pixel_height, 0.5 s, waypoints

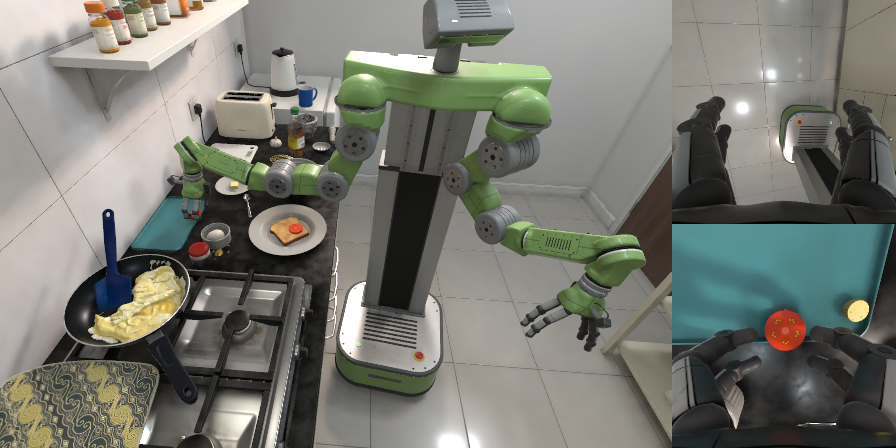R -481 823 1027, -12 99 1, 7 0 100, 52, tips 18 -34 134, 18 34 133, -18 34 134, -18 -34 134. L 569 777 510, -19 97 -15, -98 -17 13, 126, tips 18 74 147, 18 -74 147, -18 -74 147, -18 74 147. Base. Camera 848, 2 65 76, 100 -2 0

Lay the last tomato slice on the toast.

R193212019500500497501t500500500i500501500m500499500r500500500 L556333071 B500500500
